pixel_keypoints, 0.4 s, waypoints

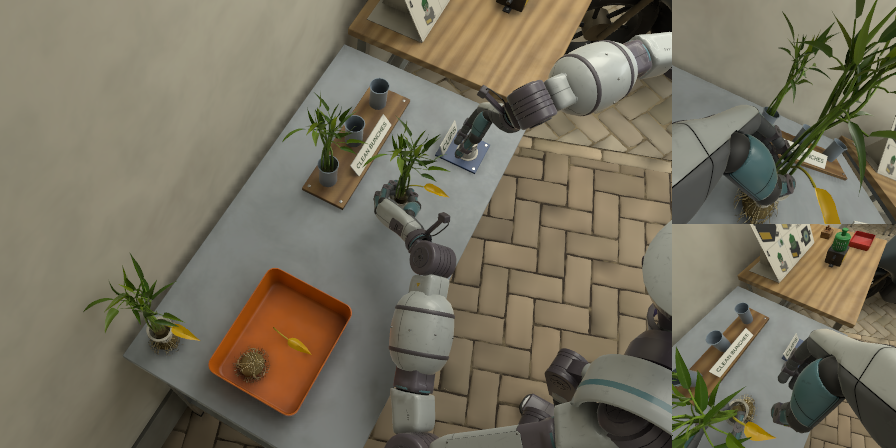R 307 -191 1594, -51 62 60, 23 -58 78, 32, tips 21 31 153, 30 84 155, 6 84 154. L 170 -85 1695, 24 -55 80, 96 26 -11, 19, tips 21 -37 153, 34 -77 155, 9 -77 154. Base. Camera 1598, 2 -44 -90

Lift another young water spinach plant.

R648335492613394491616381489t500500500i500500500m500500500 L554485479566448481557444480t503470489i497518494m499514494 B500500500
